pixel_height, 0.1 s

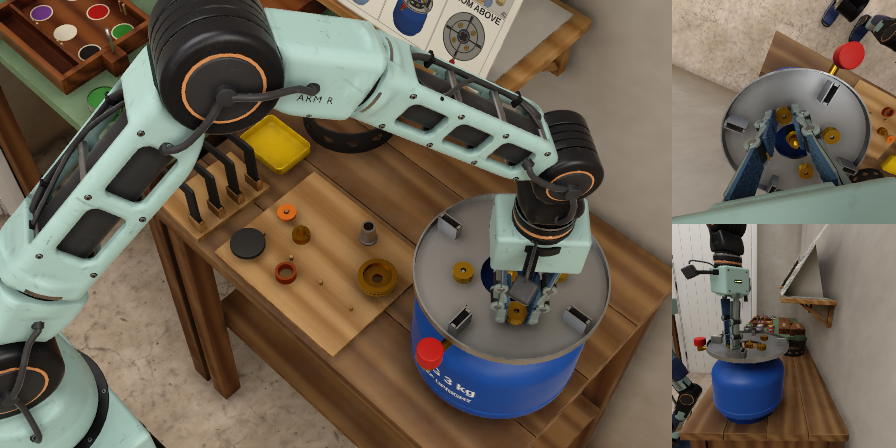R 195 974 552, 0 100 0, -100 0 7, 24. Camera 1214, -2 82 57, 100 2 0

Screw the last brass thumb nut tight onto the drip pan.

R517305241499559500476
